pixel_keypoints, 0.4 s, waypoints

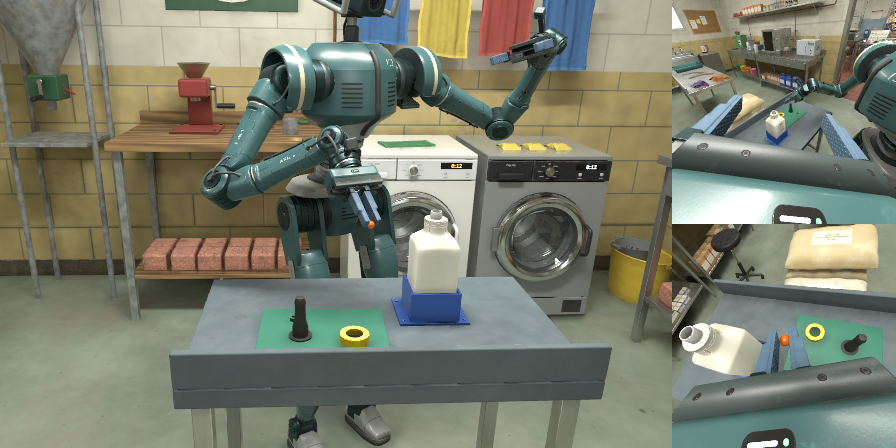R 69 -10 1104, 34 81 -47, -89 12 -44, 15. L 450 -426 1368, -69 35 -63, -66 4 75, 110. Base. Camera 567, 1 -95 -32

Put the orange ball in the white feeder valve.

R547396500581459506570462505 L699235500
